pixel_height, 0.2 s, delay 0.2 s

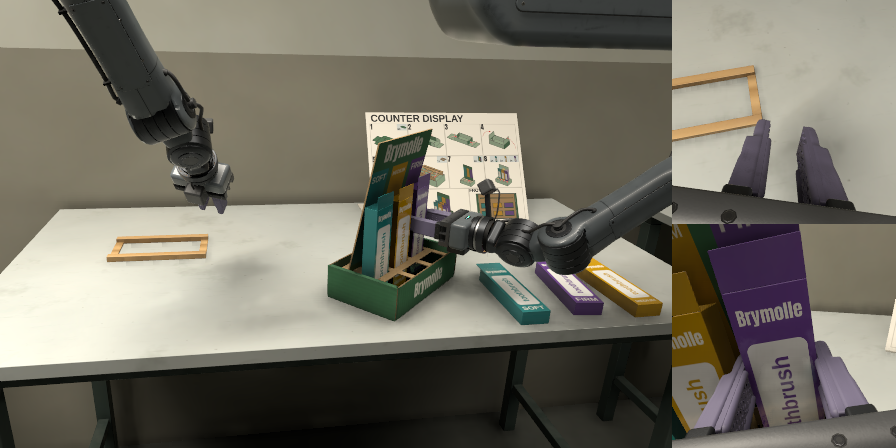R 167 359 1026, -83 0 56, 56 1 83, 51. L -227 334 1009, 1 72 69, 98 14 -16, 26. Base. Camera 481, 1 34 94, 100 -3 0

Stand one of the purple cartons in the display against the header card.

R414222113500501500515 L212202147 B500500500
